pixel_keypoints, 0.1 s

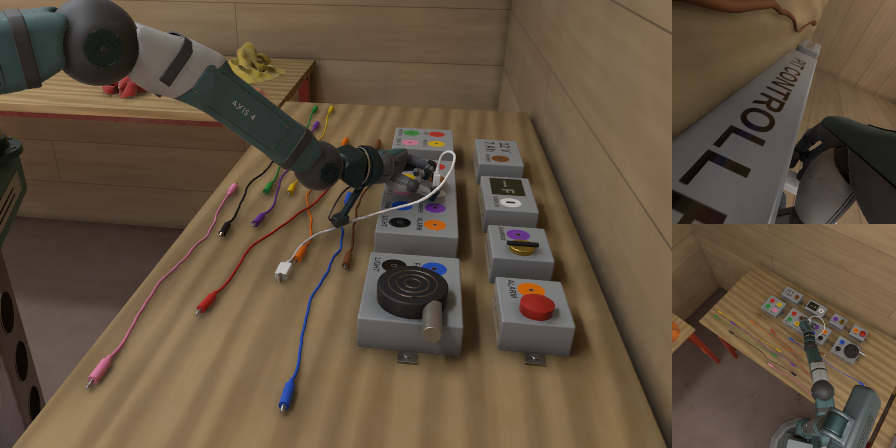R 180 -65 1039, 93 35 4, 17 -54 83, 17, tips 16 25 107, 17 69 108, 6 44 69. Base. Camera 481, 0 -89 -46

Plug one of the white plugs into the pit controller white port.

R539398497605443499605429495t500500500i500501500m500500504 B500500500
